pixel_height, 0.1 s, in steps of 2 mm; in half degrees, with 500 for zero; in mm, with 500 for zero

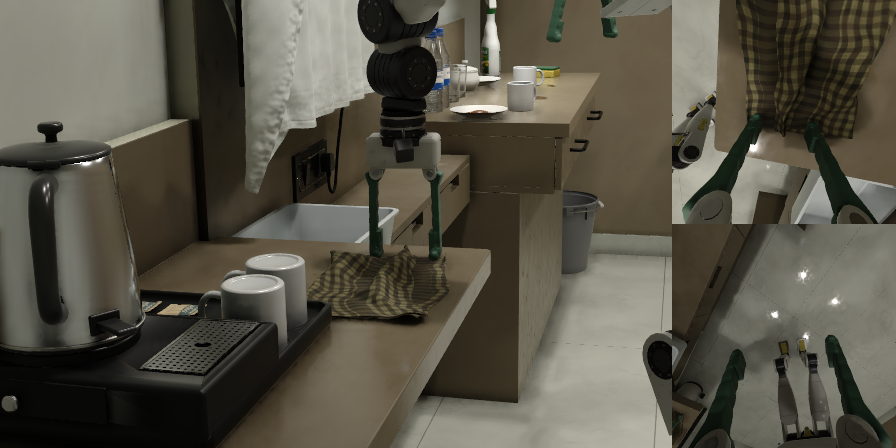R 470 172 2180, 0 100 0, 88 0 47, 124. L 87 414 1538, 1 100 0, -98 1 21, 67. Camera 1182, -1 24 97, 100 3 0

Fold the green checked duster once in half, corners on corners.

R581033505 L409248383500500500509
